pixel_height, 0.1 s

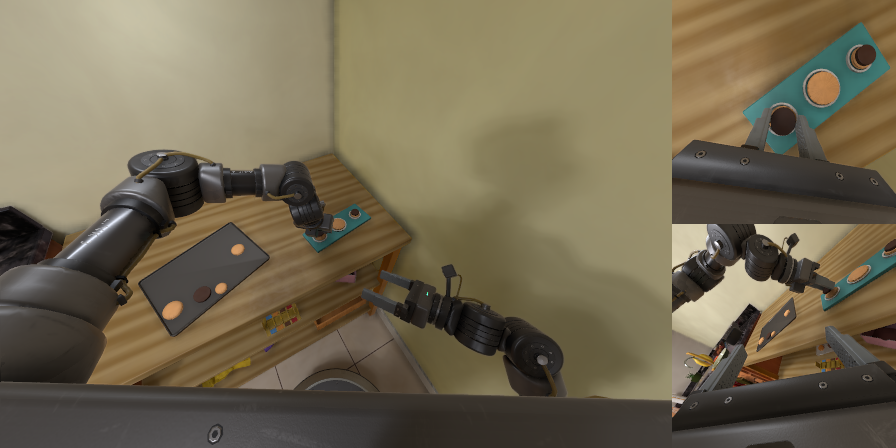R 96 493 224, -85 17 50, 50 57 65, 110. L -57 598 469, 8 91 40, 98 0 -20, 34. Base. Camera 649, 0 77 64, 100 0 0

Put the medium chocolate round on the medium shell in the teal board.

R376283156 L318229047500500500499
